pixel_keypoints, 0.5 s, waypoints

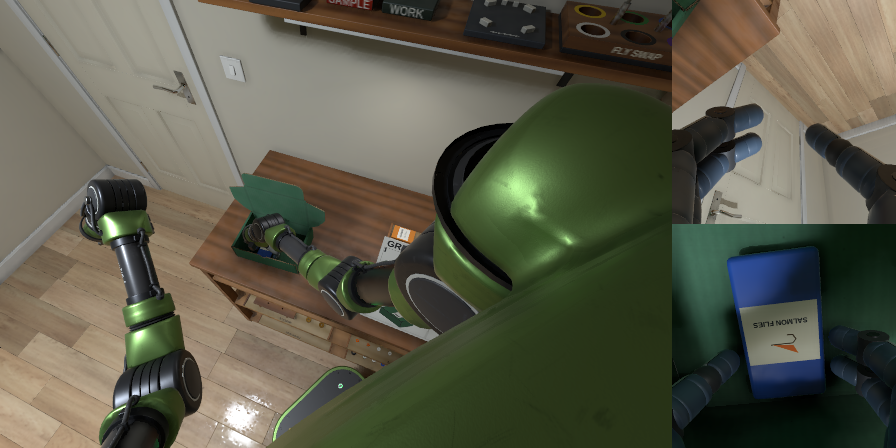R -251 92 1069, 3 45 89, 95 27 -17, 64, tips 0 -41 145, 12 39 147, -12 41 146. L -505 24 745, -19 19 96, -89 39 -25, 30, tips 0 24 145, 12 -23 146, -12 -23 146. Base. Head -41 57. Camera 1772, 0 -54 -84

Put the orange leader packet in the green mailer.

R418497427415515436441526434t500497501i500503500m500503500 L272499501287520499311506502t500501500i500500500m500499500 B500500500
